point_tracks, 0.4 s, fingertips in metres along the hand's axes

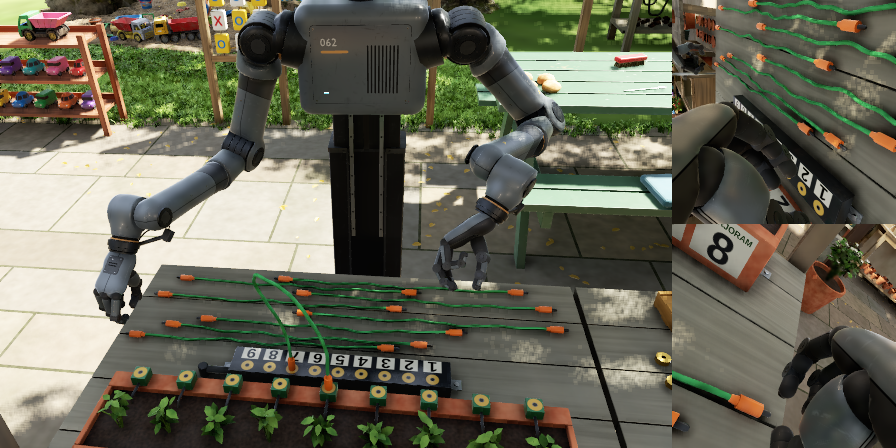R -449 193 1232, 3 83 55, -31 53 -79, 12, tips 17 27 107, 26 66 109, 6 44 75, -13 41 67. L 250 115 1110, 1 99 -15, 92 -6 -39, 30, tips 17 -24 124, 26 -70 125, 6 -70 124, -13 -41 67. Base. Camera 879, -4 -83 -56
0: (113.6, 268.7, 1.165)
1: (131.6, 307.6, 1.244)
2: (122.8, 317.4, 1.219)
3 thumb: (0.017, 0.027, 0.107)
4 index: (0.026, 0.066, 0.109)
5 middle: (0.006, 0.044, 0.075)
6 ring: (-0.013, 0.041, 0.067)
10: (460.7, 221.0, 1.128)
11: (476.0, 281.5, 1.101)
12: (450.3, 282.1, 1.120)
13 thumb: (0.017, -0.024, 0.124)
14 index: (0.026, -0.070, 0.125)
15 middle: (0.006, -0.070, 0.124)
16 ring: (-0.013, -0.041, 0.067)
base: (0.000, 0.000, 0.000)

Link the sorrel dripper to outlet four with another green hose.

0: (121.7, 291.5, 1.175)
1: (139.4, 328.4, 1.254)
2: (130.9, 338.6, 1.229)
3 thumb: (0.017, 0.027, 0.108)
4 index: (0.025, 0.067, 0.109)
10: (460.7, 221.3, 1.128)
11: (476.1, 281.8, 1.100)
12: (450.3, 282.4, 1.120)
14 index: (0.025, -0.070, 0.125)
